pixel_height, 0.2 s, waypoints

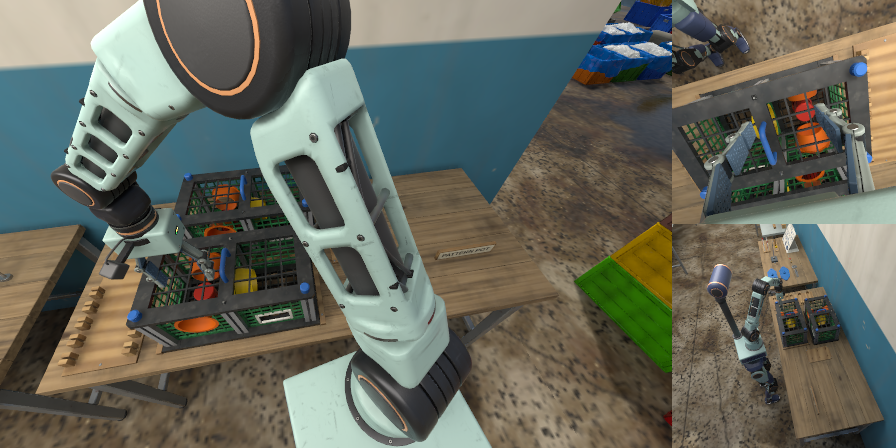R -331 517 284, -1 100 1, -98 -1 -17, 89. Base. Head -20 50. Camera 819, 0 77 64, 100 0 0

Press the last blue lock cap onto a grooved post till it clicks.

R234253323499500499511 B500500500
